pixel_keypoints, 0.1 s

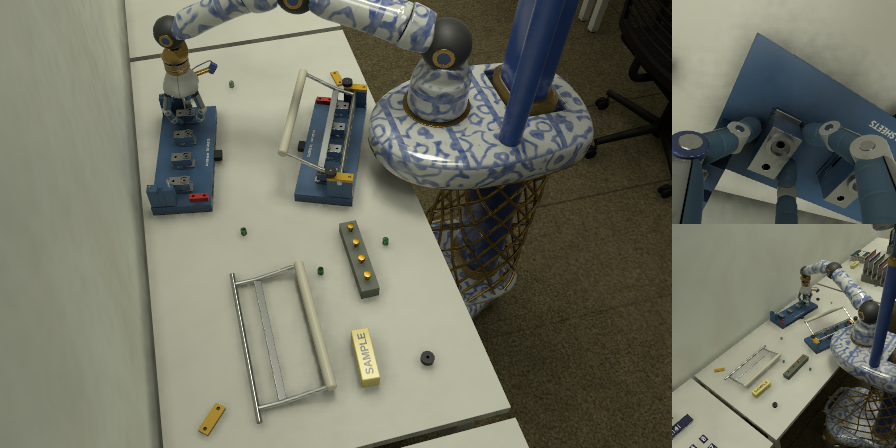R -385 -282 1637, -2 63 78, 8 78 -63, 38, tips 0 -31 148, 20 15 147, -20 15 147. Base. Camera 1158, 0 -62 -78

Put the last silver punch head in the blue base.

R344282500353324503352352497t500496499i509503500m490502500 B500500500
